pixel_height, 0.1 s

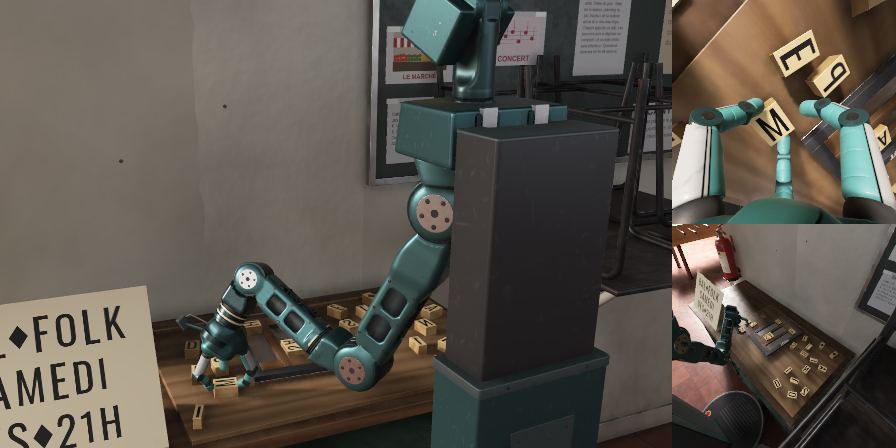R -224 722 1353, -8 93 35, 75 -18 64, 50, tips 0 -35 152, 26 15 151, -30 18 152. Base. Camera 765, 0 28 96, 100 -1 0

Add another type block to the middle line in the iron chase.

R224375045500500500485t500504499i499500500m505497499 B500500500
